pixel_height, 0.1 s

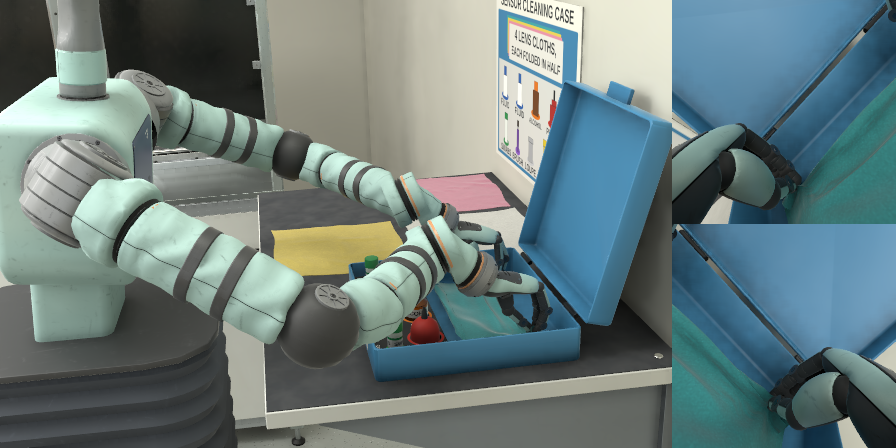R 245 565 1061, 26 97 3, 96 -26 10, 0, tips 16 40 102, 19 48 106, 7 45 105. L 226 565 1251, 26 97 3, -96 26 -10, 0, tips 11 -39 102, 18 -39 103, 7 -44 104. Base. Camera 591, -2 34 94, 100 7 0

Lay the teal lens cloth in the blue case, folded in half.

R531329023500500498500t502526483i497477488m497488493 L494278022500500499500t506473483i498517490m498510494 B500500500
